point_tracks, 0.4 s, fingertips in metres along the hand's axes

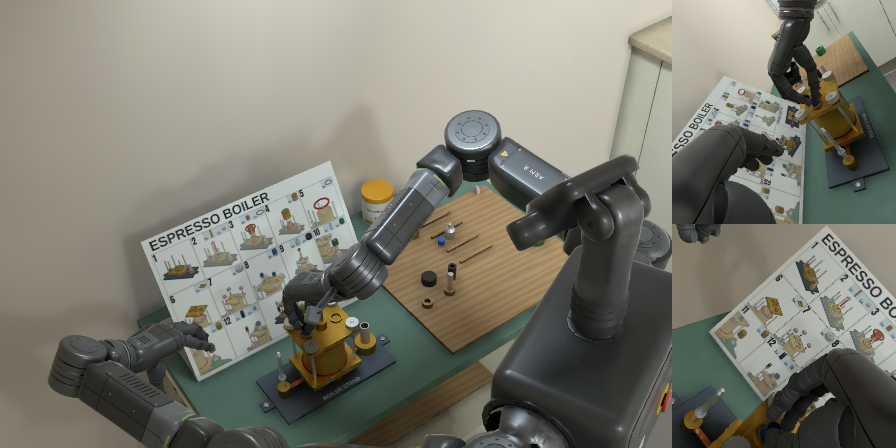R -57 181 1480, -1 72 70, -81 -42 41, 3, tips 15 37 125, 23 56 126, 6 54 123, -10 40 66, -21 39 60. L -254 246 1362, 24 57 79, -60 73 -34, 96, tips 15 12 123, 21 -106 124, 4 -106 125, -13 -107 122, -28 -104 102. Base. Camera 1281, -6 -75 -66
0: (302.4, 278.4, 1.397)
1: (308.5, 325.6, 1.475)
2: (298.5, 319.8, 1.485)
3 thumb: (0.015, 0.037, 0.125)
4 index: (0.023, 0.056, 0.126)
5 middle: (0.006, 0.054, 0.123)
6 ring: (-0.010, 0.040, 0.066)
7 little: (-0.021, 0.039, 0.060)
10: (153.1, 337.5, 1.267)
11: (159.6, 398.2, 1.342)
12: (205.6, 343.5, 1.381)
13 thumb: (0.015, 0.012, 0.123)
14 index: (0.021, -0.106, 0.124)
15 middle: (0.004, -0.106, 0.125)
16 ring: (-0.013, -0.107, 0.122)
17 little: (-0.028, -0.104, 0.102)
base: (0.000, 0.000, 0.000)

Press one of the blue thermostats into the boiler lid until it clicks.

0: (301.5, 276.4, 1.396)
1: (313.8, 327.0, 1.469)
2: (294.0, 315.7, 1.488)
3 thumb: (0.014, 0.026, 0.124)
4 index: (0.023, 0.063, 0.126)
5 middle: (0.007, 0.072, 0.128)
6 ring: (-0.010, 0.040, 0.067)
10: (151.0, 337.7, 1.270)
11: (157.9, 398.3, 1.344)
12: (203.7, 343.6, 1.384)
